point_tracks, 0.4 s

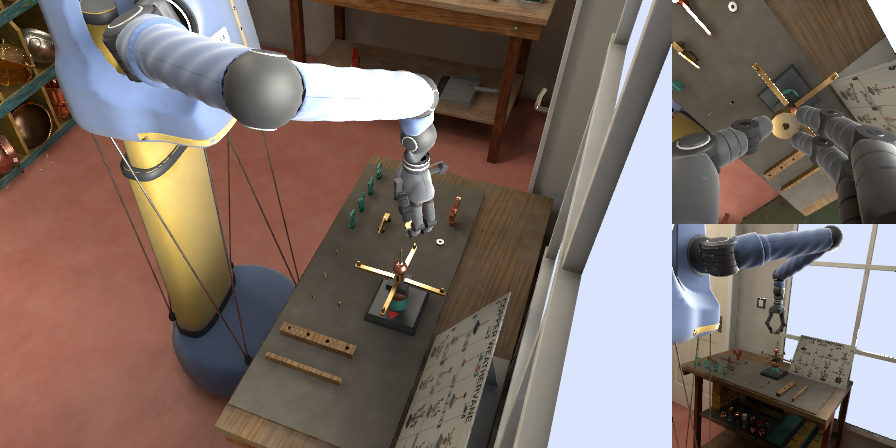R 181 -4 1528, 3 70 72, 40 65 -65, 21, tips 0 -23 176, 15 21 176, -15 19 178. Base. Camera 1413, -3 -70 -72
0: (413.2, 184.5, 1.442)
1: (406.4, 215.9, 1.542)
2: (414.5, 227.0, 1.515)
3: (0.000, -0.023, 0.176)
4: (0.015, 0.021, 0.176)
5: (-0.015, 0.019, 0.178)
base: (0.000, 0.000, 0.000)

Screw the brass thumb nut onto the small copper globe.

0: (405.2, 199.9, 1.427)
1: (399.3, 233.0, 1.521)
2: (405.8, 239.9, 1.504)
3: (0.000, -0.014, 0.173)
4: (0.015, 0.016, 0.175)
5: (-0.015, 0.008, 0.174)
base: (0.000, 0.000, 0.001)
